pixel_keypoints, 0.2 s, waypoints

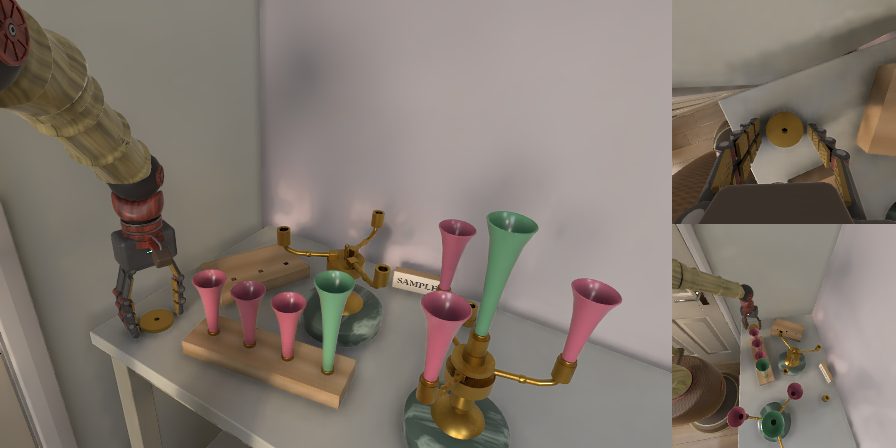R -336 168 831, -7 88 46, 73 -27 63, 76. Base. Camera 579, 7 -88 -47

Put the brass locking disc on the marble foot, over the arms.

R312551500305641516334624486 B499500500
